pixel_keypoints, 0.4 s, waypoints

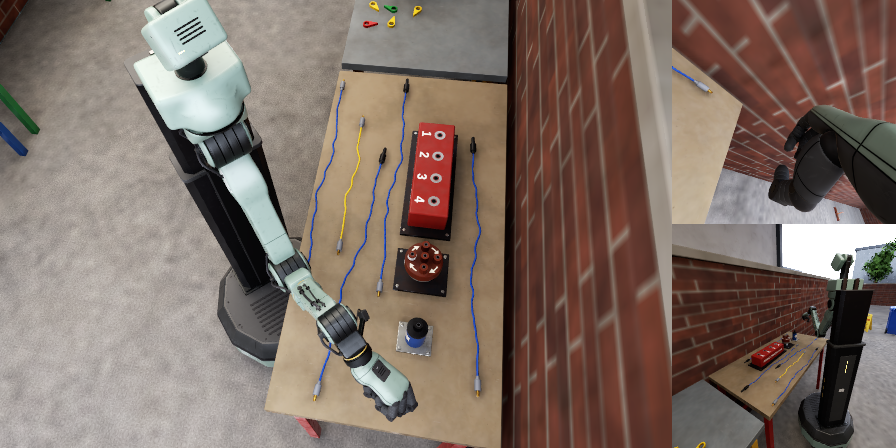R 120 426 1208, 1 80 60, 85 31 -43, 14, tips 22 33 128, 23 80 130, 8 52 90, -13 48 80. Base. Camera 2345, -6 -48 -88

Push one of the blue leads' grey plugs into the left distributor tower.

R604704562590748554606757556t500500500i500500500m500500501r500500500 B500500500
